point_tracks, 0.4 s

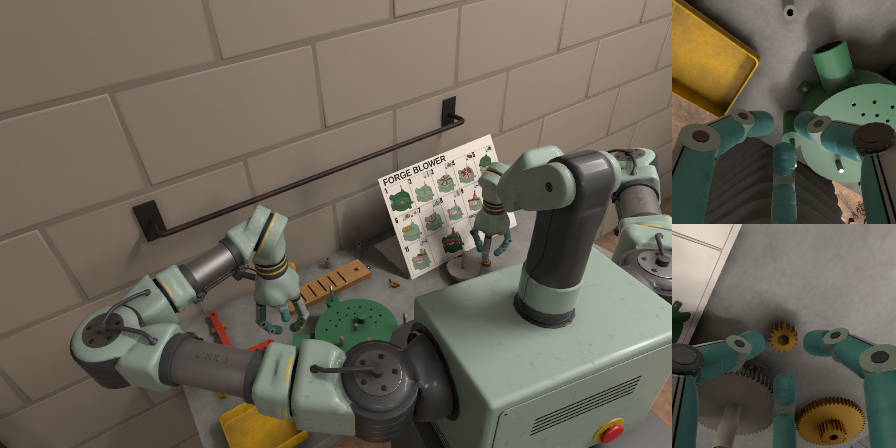R 430 81 1228, 10 81 58, 55 45 -71, 34, tips 0 -25 146, 22 12 147, -22 13 147. L -103 204 889, 9 80 59, -11 -58 81, 19, tips 0 17 146, 15 -9 147, -15 -9 146. Base. Camera 876, -10 -80 -59
0: (491.7, 217.1, 1.158)
1: (479.4, 246.9, 1.247)
2: (494.6, 256.4, 1.209)
3: (0.000, -0.025, 0.146)
4: (0.022, 0.012, 0.147)
5: (-0.022, 0.013, 0.147)
10: (274.3, 279.8, 0.819)
11: (284.5, 315.1, 0.905)
12: (284.8, 329.7, 0.873)
13: (0.000, 0.017, 0.146)
14: (0.015, -0.009, 0.147)
15: (-0.015, -0.009, 0.146)
base: (0.000, 0.000, 0.000)

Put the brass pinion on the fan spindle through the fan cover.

0: (491.0, 218.2, 1.159)
1: (478.7, 247.8, 1.249)
2: (493.9, 257.3, 1.210)
3: (0.000, -0.026, 0.147)
4: (0.022, 0.013, 0.146)
5: (-0.022, 0.012, 0.146)
10: (274.2, 279.8, 0.818)
11: (284.5, 315.1, 0.905)
12: (284.7, 329.7, 0.873)
13: (0.000, 0.018, 0.146)
14: (0.015, -0.009, 0.146)
